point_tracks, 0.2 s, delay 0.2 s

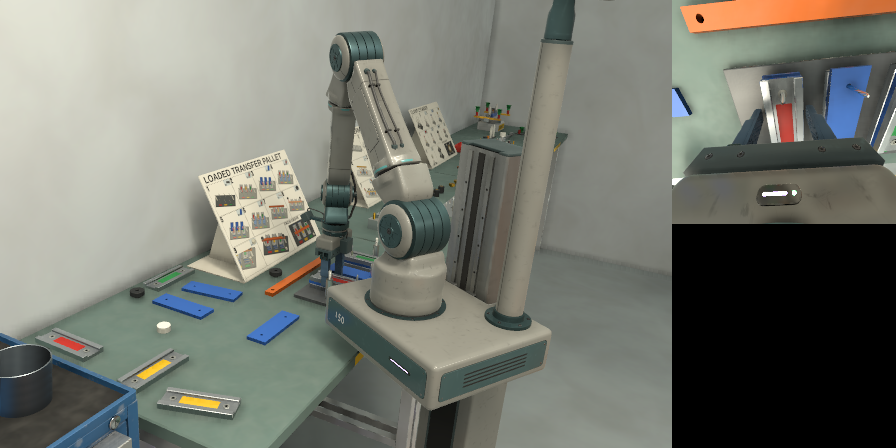R -10 135 1568, -6 94 33, 47 -27 84, 62. Base. Camera 691, 7 -94 -33
0: (333.7, 231.9, 1.528)
1: (323.3, 281.4, 1.534)
2: (338.4, 270.5, 1.603)
base: (0.000, 0.000, 0.000)

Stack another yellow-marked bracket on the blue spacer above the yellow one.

0: (333.9, 222.8, 1.519)
1: (323.5, 272.6, 1.524)
2: (338.5, 262.0, 1.593)
